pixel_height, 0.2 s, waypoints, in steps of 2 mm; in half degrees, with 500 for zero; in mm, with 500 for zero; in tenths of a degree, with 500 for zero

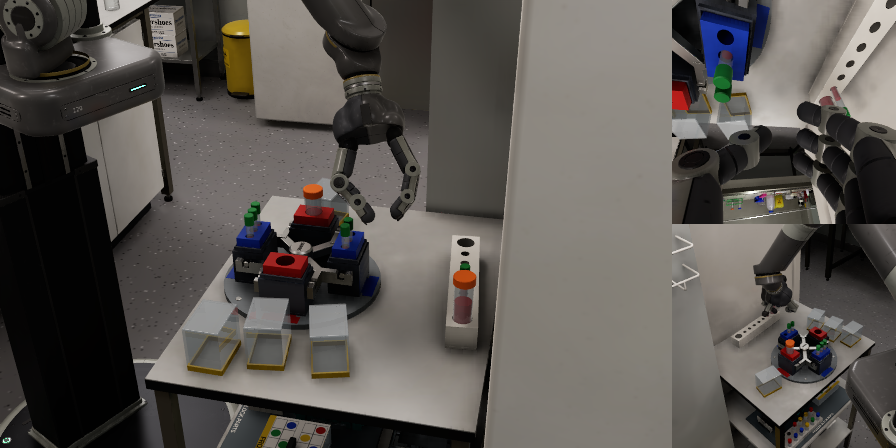R 56 618 1131, 13 82 -55, 99 -15 1, 25, tips 0 -25 176, 30 22 178, 0 24 178, -30 22 178. Base. Camera 1637, -1 50 87, 100 2 0

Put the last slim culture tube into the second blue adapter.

R416218507500477503499t500500499i500501500m500499500r500501500 B500500500
